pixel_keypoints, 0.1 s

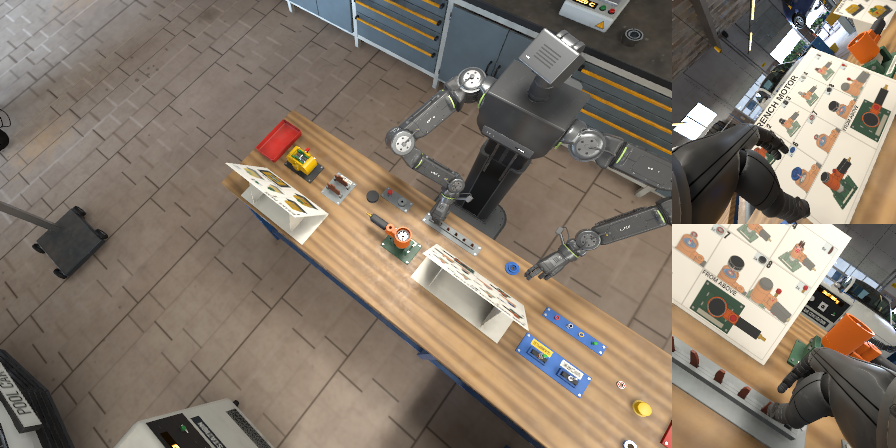R 459 -11 1541, 24 45 86, -66 73 -19, 7, tips 13 25 105, 13 54 106, 6 36 62, -8 34 55, -18 32 50. L 715 175 1277, -11 59 80, 88 -32 35, 58, tips 12 -4 105, 20 -74 106, 5 -75 106, -8 -34 56, -18 -33 50. Base. Camera 1548, -12 -35 -93

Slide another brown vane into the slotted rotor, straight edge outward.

R604477512606493511602499511t500500500i500500500m500500500r500500500l500500500 L716546500704564501688578498t500500500i500500500m500500500r500500500l500500500 B500500500
